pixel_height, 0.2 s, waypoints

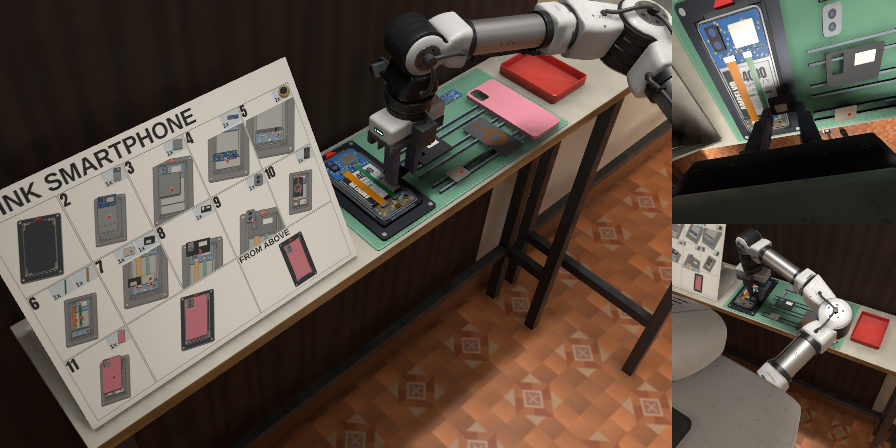R 105 738 793, -1 100 0, 75 1 66, 32. Base. Camera 783, 0 74 68, 100 -1 0

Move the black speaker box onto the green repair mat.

R408145045500500500496 B500500500
